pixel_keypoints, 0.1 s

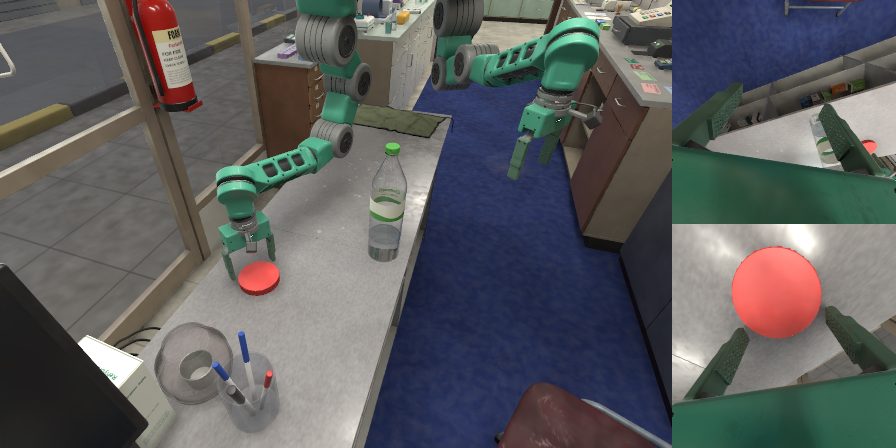R -218 106 978, 1 78 63, -80 38 -46, 104. L 431 -131 834, 1 78 63, -82 37 -44, 104. Base. Camera 729, -1 -78 -63

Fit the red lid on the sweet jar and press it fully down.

R410512507438549507395581507 L710334500 B500500500
